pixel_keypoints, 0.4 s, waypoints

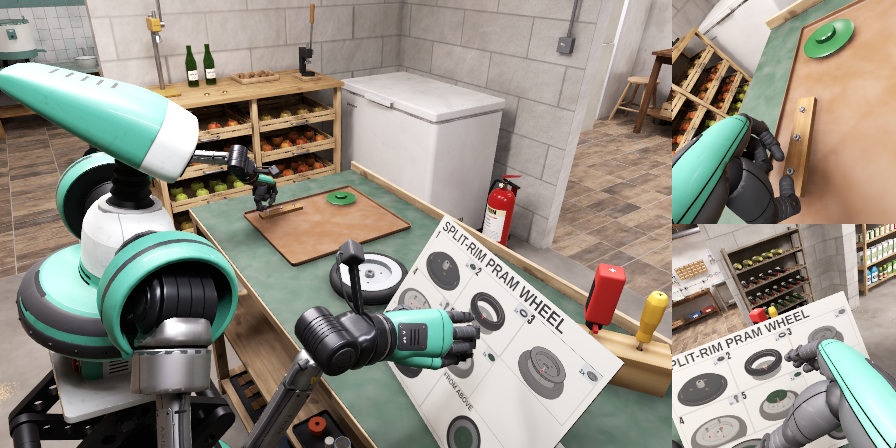R 137 140 710, 23 11 97, 97 3 -24, 96, tips 15 -12 123, 21 106 124, 4 106 125, -13 107 122, -28 104 102. L -211 -47 1475, 1 88 48, -39 45 -81, 9, tips 17 -30 106, 18 -64 108, 6 -44 74, -10 -40 66, -21 -39 60. Base. Camera 1523, 0 -88 -48

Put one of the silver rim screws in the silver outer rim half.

R586652500 L428433513429487515432484510t500500500i500501500m500500500r500500500l501500500 B500500500
